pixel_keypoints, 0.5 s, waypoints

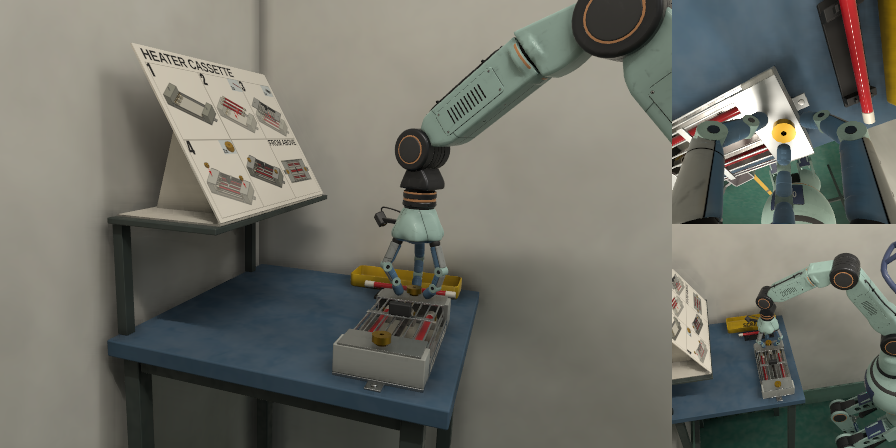R 145 116 924, -3 98 18, 97 -2 24, 42, tips 0 -29 147, 25 15 147, -25 14 147. Base. Camera 345, 3 -98 -18

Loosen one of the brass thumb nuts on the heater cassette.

R581497500570592505583591496t500518495i480489493m519489493 B500500500
